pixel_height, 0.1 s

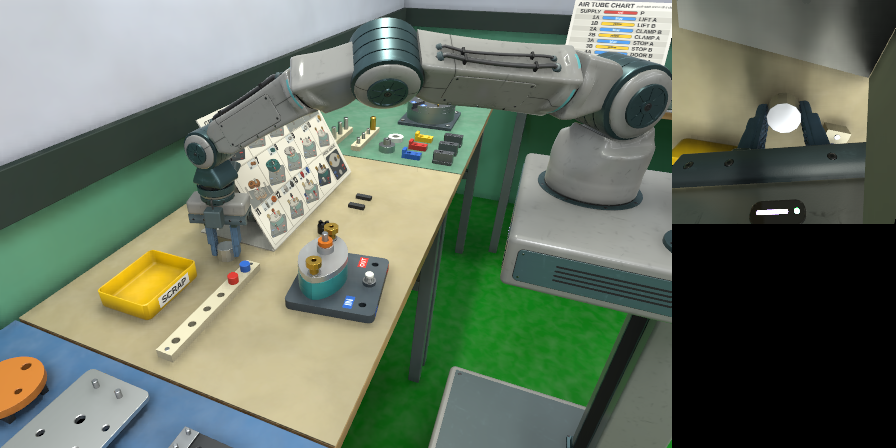R -226 529 765, 0 100 0, 100 0 -9, 34. Base. Camera 550, 0 52 85, 100 0 0

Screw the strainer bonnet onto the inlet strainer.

R225246026500500500491 B500500500
